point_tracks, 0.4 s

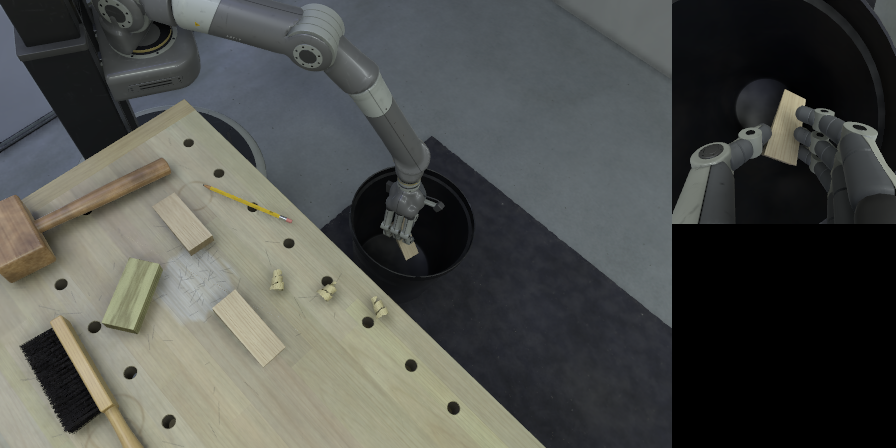R 200 10 1485, 6 65 76, -57 64 -51, 29, tips 0 -29 176, 30 23 178, 0 23 178, -30 29 179. Camera 1664, 7 -46 -89
0: (406.6, 198.0, 1.394)
1: (408.8, 221.1, 1.497)
2: (400.2, 232.2, 1.472)
3: (0.000, -0.029, 0.176)
4: (0.030, 0.023, 0.178)
5: (0.000, 0.023, 0.178)
6: (-0.030, 0.029, 0.179)

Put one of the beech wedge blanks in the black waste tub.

0: (405.1, 201.9, 1.413)
1: (407.1, 224.8, 1.515)
2: (399.1, 235.0, 1.492)
3: (0.000, -0.026, 0.175)
4: (0.030, 0.024, 0.178)
5: (0.000, 0.024, 0.178)
6: (-0.030, 0.022, 0.177)
